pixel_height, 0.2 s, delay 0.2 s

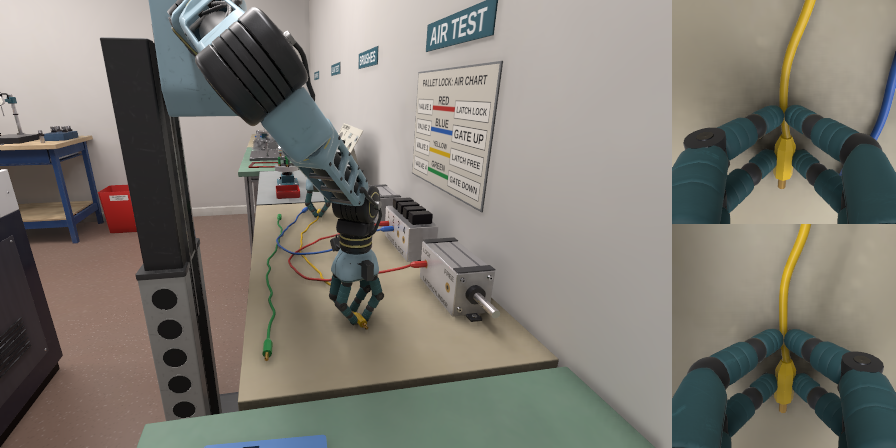R 35 402 628, 0 100 0, 89 0 46, 0, tips 19 -8 132, 19 8 132, -19 13 131, -19 -12 131. L -63 402 1270, 0 100 0, -100 0 4, 0, tips 19 8 132, 19 -8 132, -19 -12 131, -19 13 131. Base. Camera 418, 0 33 94, 100 0 0

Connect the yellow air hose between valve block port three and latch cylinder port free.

R355306024500494500501t500523487i500470481m500471484r500528484 L318209024500506500500t500478488i500531480m500528484r500471484 B500500500
